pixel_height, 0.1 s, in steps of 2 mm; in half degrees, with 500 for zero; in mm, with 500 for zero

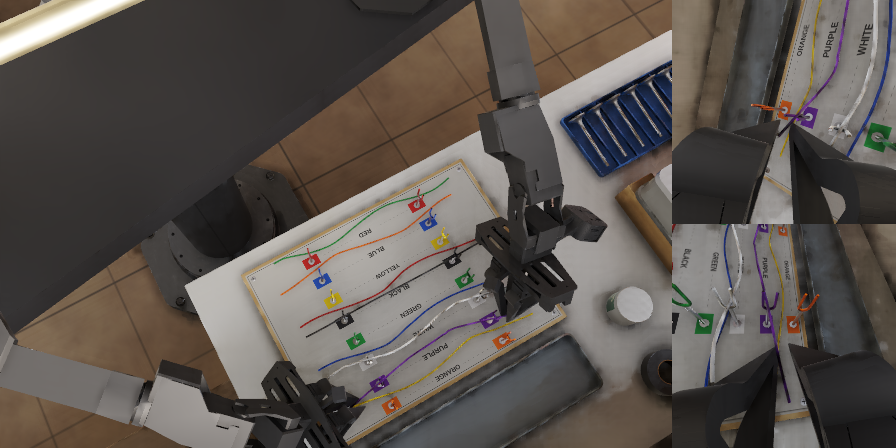R 14 846 14, 63 77 12, 56 -35 -75, 12. L 225 830 139, 3 84 -55, -42 50 75, 10. Camera 1692, -1 95 30, 100 1 0

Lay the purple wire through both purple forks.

R353407422500500500493 L509310430501500500491
